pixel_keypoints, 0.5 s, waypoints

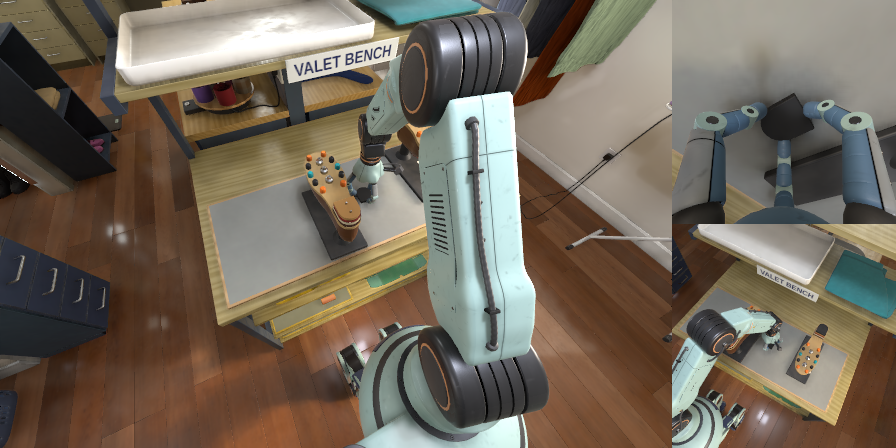R 99 -107 824, 0 54 84, -60 67 -43, 50, tips 0 -31 146, 28 17 146, -30 18 146. Base. Camera 661, 0 -54 -84

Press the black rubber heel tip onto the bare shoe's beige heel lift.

R533405457536441453522451471t500507498i492495497m508495498 B500500500
